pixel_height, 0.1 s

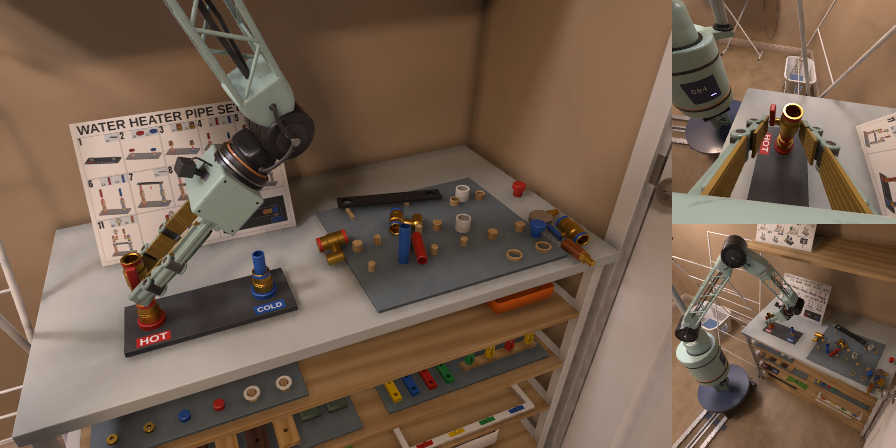R -337 506 620, -70 66 -25, -34 0 94, 60. Base. Camera 623, -2 55 83, 100 4 0

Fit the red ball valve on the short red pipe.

R145276119500500500505 B500500500
